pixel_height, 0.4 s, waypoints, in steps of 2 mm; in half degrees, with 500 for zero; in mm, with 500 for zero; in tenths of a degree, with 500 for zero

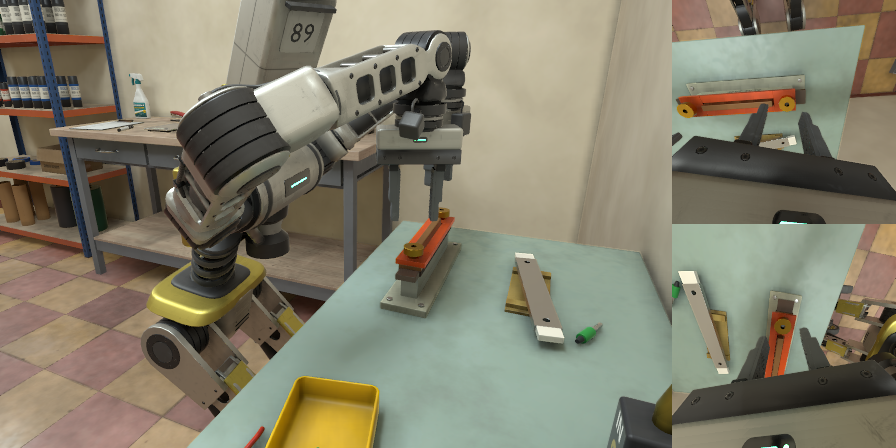R 110 203 613, 0 100 0, -100 0 4, 44. L 182 194 785, 0 100 0, 67 0 74, 44. Base. Camera 1197, 0 34 94, 100 1 0

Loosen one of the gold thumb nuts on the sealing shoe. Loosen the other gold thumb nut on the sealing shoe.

R413224487500500500500 L442185493500511500500 B500500500
